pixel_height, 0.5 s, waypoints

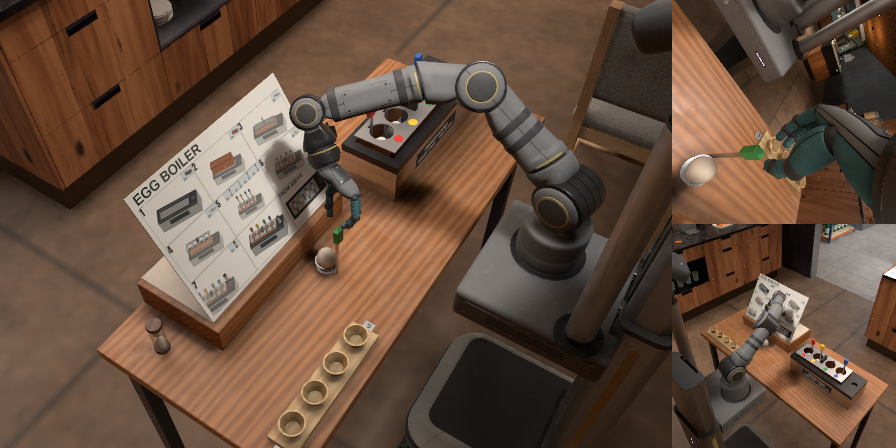R 0 994 853, -18 96 -23, 79 0 -62, 28, tips 13 19 104, 18 60 105, 3 59 105. Base. Camera 1180, 0 77 64, 100 1 0

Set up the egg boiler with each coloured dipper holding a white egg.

R338229150500498500500t500501500i500499500m500499500 B500500500
